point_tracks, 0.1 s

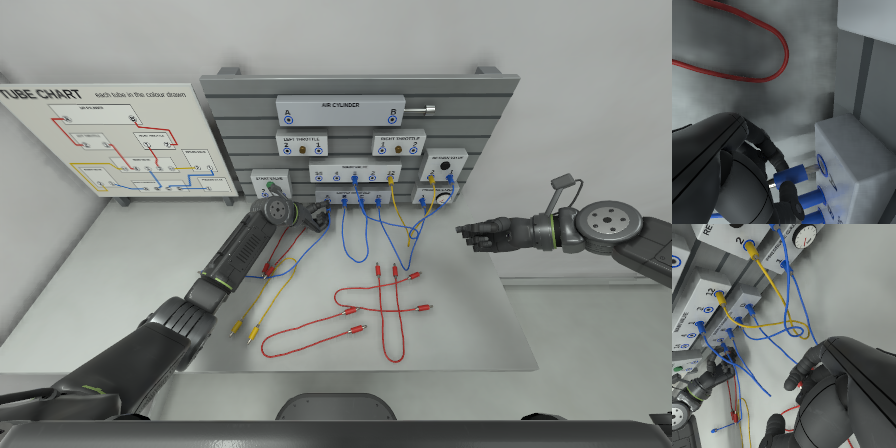R 239 10 495, -100 4 8, 8 9 99, 15, tips 14 21 90, 14 59 92, 5 37 62, -8 34 55, -18 33 50. L -14 -44 739, 85 -40 35, -1 -67 -75, 3, tips 14 -28 90, 16 -48 92, 5 -38 53, -8 -36 47, -19 -36 42. Base. Head 0 52. Camera 613, 0 -62 -78
0: (523.0, 225.9, 0.485)
1: (461.5, 227.6, 0.478)
2: (454.5, 228.8, 0.512)
3: (0.014, 0.021, 0.090)
4: (0.014, 0.059, 0.092)
5: (0.005, 0.037, 0.062)
6: (-0.008, 0.034, 0.055)
7: (-0.018, 0.033, 0.050)
10: (292.9, 224.5, 0.697)
11: (330.2, 205.0, 0.730)
12: (330.4, 210.6, 0.747)
13: (0.014, -0.028, 0.090)
14: (0.016, -0.048, 0.092)
15: (0.005, -0.038, 0.053)
16: (-0.008, -0.036, 0.047)
17: (-0.019, -0.036, 0.042)
base: (0.000, 0.000, 0.000)
head: (-0.001, 0.900)

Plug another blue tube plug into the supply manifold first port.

0: (523.1, 225.9, 0.485)
1: (461.5, 227.6, 0.478)
2: (454.5, 228.8, 0.512)
4: (0.013, 0.059, 0.092)
5: (0.005, 0.036, 0.062)
7: (-0.017, 0.032, 0.050)
10: (292.5, 223.9, 0.698)
11: (329.8, 204.8, 0.732)
12: (330.0, 209.7, 0.747)
13: (0.016, -0.035, 0.087)
14: (0.017, -0.041, 0.088)
16: (-0.008, -0.035, 0.047)
17: (-0.018, -0.036, 0.042)
head: (-0.002, 0.897)
